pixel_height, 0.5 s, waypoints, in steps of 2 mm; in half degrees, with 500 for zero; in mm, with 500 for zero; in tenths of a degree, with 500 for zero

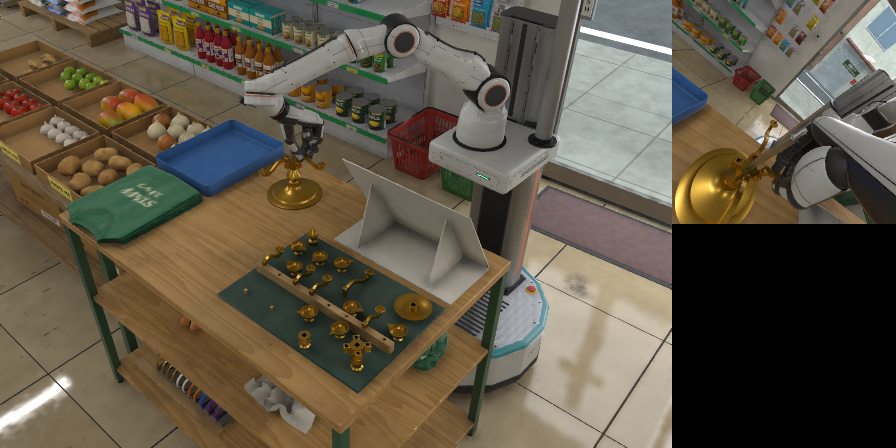R -111 1046 1731, 11 99 -6, 70 -4 71, 3, tips 21 54 176, 34 77 178, 9 79 178, -15 61 79, -31 60 72. Base. Camera 2041, -1 61 79, 100 1 0

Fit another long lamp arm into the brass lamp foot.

R303153496500500500497t502518494i498490497m499493497r500501500l501500500 B500500500
